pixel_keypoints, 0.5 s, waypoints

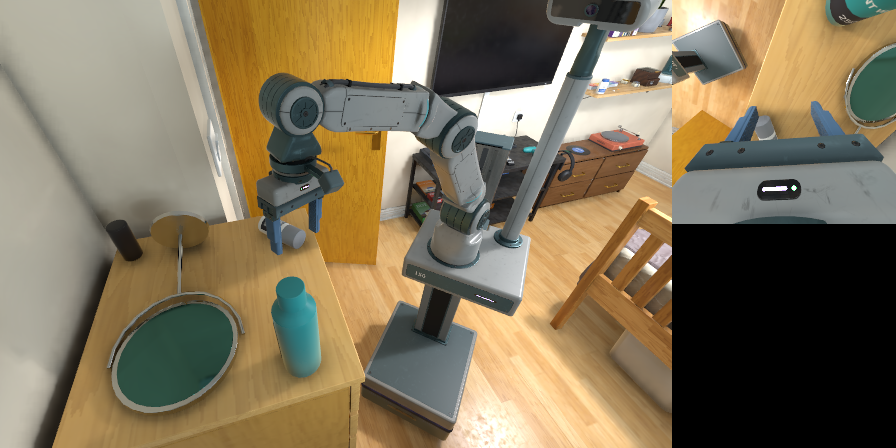R -70 20 569, -4 81 59, -68 41 -61, 76. Camera 481, -2 -76 -64

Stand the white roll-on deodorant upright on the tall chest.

R485425569476461594444499600
